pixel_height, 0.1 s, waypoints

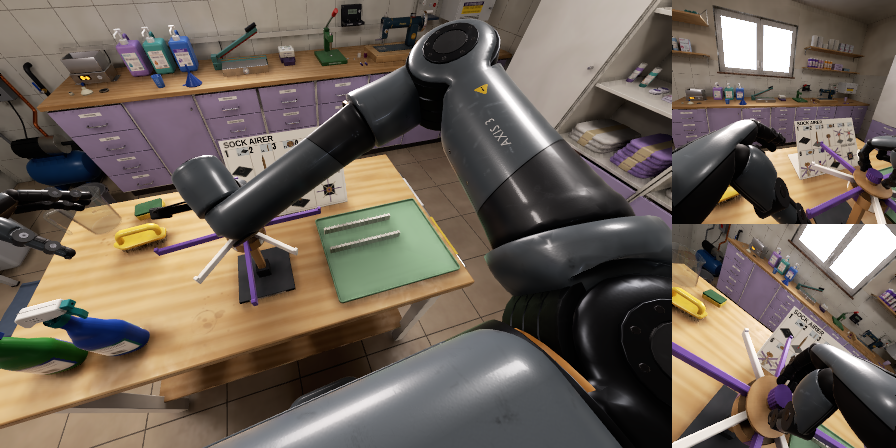R -232 431 360, 0 100 1, -25 -1 97, 33, tips 16 21 123, 26 72 125, 6 70 125, -13 42 57. L -480 338 269, 63 72 30, 27 16 -95, 96, tips 17 13 122, 29 -106 123, 6 -107 125, -18 -107 121. Base. Head -20 52. Camera 716, 0 78 62, 100 0 0

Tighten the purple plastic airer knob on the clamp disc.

R238216284499404499508t501497500i500504499m500506500r500498509 L072222378500499500500 B500500500 E502498
